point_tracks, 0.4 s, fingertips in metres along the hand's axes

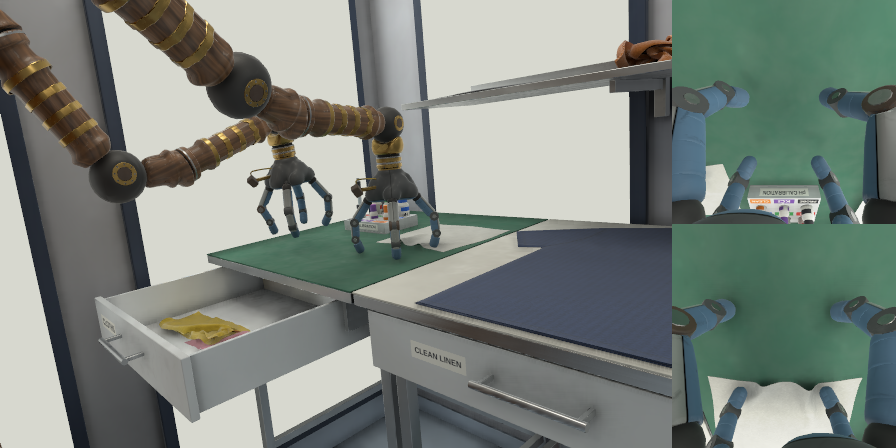R 144 47 1192, 10 98 17, 10 -18 98, 156, tips 0 -88 179, 85 0 179, 1 87 178, -89 -2 178. L -97 0 1317, 19 95 23, -98 16 13, 119, tips 0 69 179, 69 0 179, 0 -69 179, -69 0 179. Base. Camera 1083, -11 -98 -17
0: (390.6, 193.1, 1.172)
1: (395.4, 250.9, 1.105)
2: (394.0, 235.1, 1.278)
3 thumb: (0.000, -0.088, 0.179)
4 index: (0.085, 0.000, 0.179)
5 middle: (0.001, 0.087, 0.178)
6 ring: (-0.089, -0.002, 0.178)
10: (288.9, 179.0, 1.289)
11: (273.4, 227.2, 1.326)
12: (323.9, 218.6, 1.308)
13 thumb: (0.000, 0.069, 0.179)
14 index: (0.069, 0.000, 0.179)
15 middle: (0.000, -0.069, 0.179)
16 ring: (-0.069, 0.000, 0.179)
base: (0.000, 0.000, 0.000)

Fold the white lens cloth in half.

0: (391.7, 193.4, 1.175)
1: (396.1, 250.4, 1.114)
2: (394.7, 236.1, 1.274)
3 thumb: (0.000, -0.083, 0.179)
4 index: (0.079, 0.000, 0.179)
5 middle: (0.000, 0.079, 0.179)
6 ring: (-0.081, 0.000, 0.179)
10: (288.9, 179.0, 1.289)
11: (273.2, 227.1, 1.326)
12: (323.9, 218.6, 1.308)
13 thumb: (0.000, 0.070, 0.179)
